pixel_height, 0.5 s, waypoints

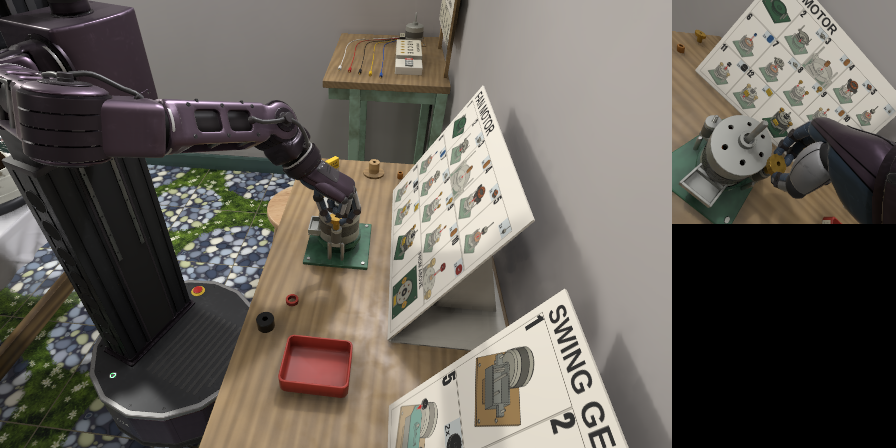R 2 468 596, 0 100 0, 100 0 -8, 14, tips 9 26 103, 21 54 105, 4 51 103, -8 33 51, -18 33 45. Base. Camera 578, 0 63 78, 100 0 0

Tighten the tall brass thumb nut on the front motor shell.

R336215111500591499488t507503499i498496499m501502501r500501497l500501498 B500500500
